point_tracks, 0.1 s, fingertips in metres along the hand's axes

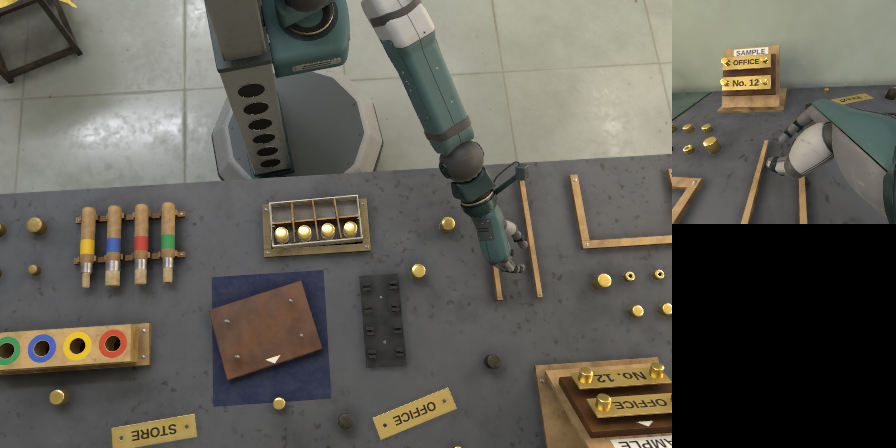R 352 60 1157, 69 31 65, -18 95 -26, 16, tips 15 25 124, 15 69 126, 6 43 74. Base. Camera 1207, 1 -27 -96
0: (486.6, 235.5, 1.079)
1: (520.9, 245.4, 1.162)
2: (519.0, 263.5, 1.152)
3 thumb: (0.015, 0.025, 0.124)
4 index: (0.015, 0.069, 0.126)
5 middle: (0.006, 0.043, 0.074)
base: (0.000, 0.000, 0.000)

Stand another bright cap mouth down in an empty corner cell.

0: (516.8, 243.9, 1.077)
1: (548.0, 250.9, 1.162)
2: (547.4, 269.1, 1.153)
3 thumb: (0.015, 0.026, 0.124)
4 index: (0.015, 0.068, 0.125)
5 middle: (0.006, 0.043, 0.073)
